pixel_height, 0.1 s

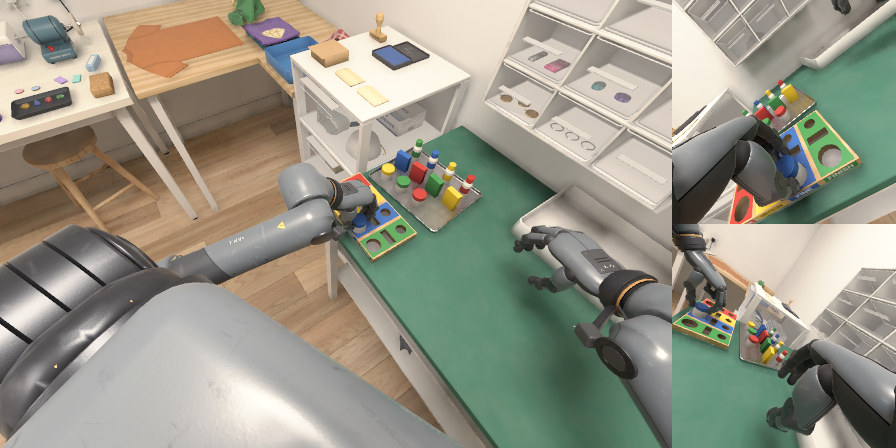R 355 475 233, -5 95 31, -13 -32 94, 44, tips 17 17 124, 26 77 125, 6 77 125, -15 77 121. L 53 553 385, 9 99 7, -79 11 -60, 28, tips 17 -24 124, 26 -69 125, 6 -67 125, -14 -43 56. Base. Camera 610, 0 83 56, 100 0 0

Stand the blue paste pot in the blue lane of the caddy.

Rt500500500i500499500m500500500r500499500 L358219055500500500485t501486497i499508498m500506498r500500500 B500500500
